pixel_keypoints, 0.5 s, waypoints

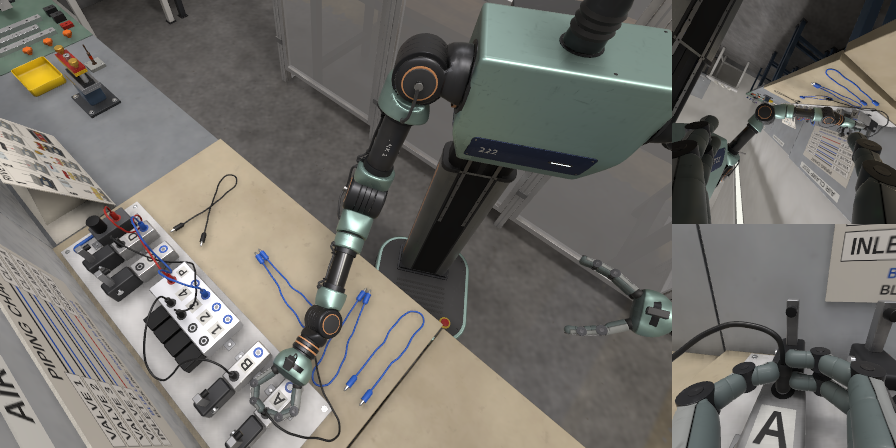R -157 407 778, -54 76 -35, -84 -50 21, 5, tips 0 -12 128, 12 9 130, -12 11 130. L 510 149 761, -84 -21 50, -32 94 -14, 126, tips 0 75 145, 12 -74 147, -12 -74 147. Base. Camera 1780, 2 -51 -86

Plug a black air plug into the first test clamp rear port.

R461704527434782531426774529t500518488i500486492m500484491 L815634499734657500749556499 B500500500
